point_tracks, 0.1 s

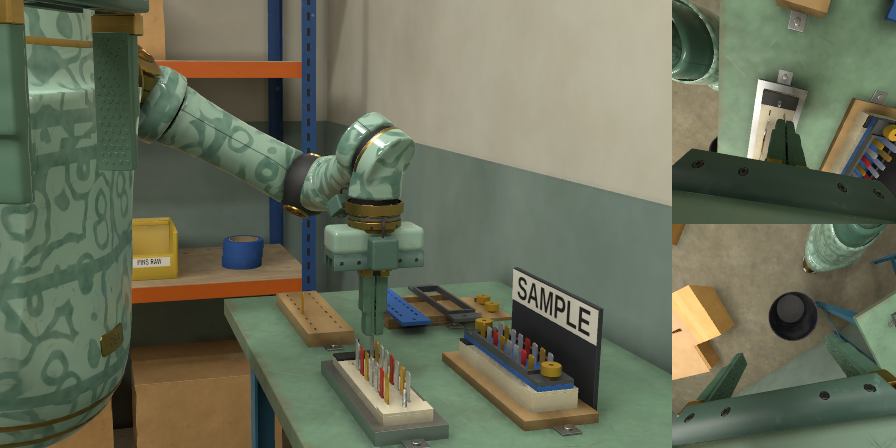R -130 -31 420, -1 98 18, 14 -18 97, 110. L 44 121 1041, -1 98 19, 96 -4 26, 0. Base. Camera 384, 1 -98 -18
0: (55.7, -99.4, 0.398)
1: (-0.5, 175.8, 0.356)
2: (119.8, 146.6, 0.483)
10: (373.1, 225.7, 1.019)
11: (379.4, 322.3, 1.044)
12: (363.3, 323.5, 1.039)
base: (0.000, 0.000, 0.000)

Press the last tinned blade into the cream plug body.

0: (55.5, -99.3, 0.398)
1: (-0.5, 175.9, 0.356)
2: (119.8, 146.6, 0.483)
10: (373.0, 226.8, 1.020)
11: (379.4, 323.4, 1.044)
12: (363.7, 324.7, 1.039)
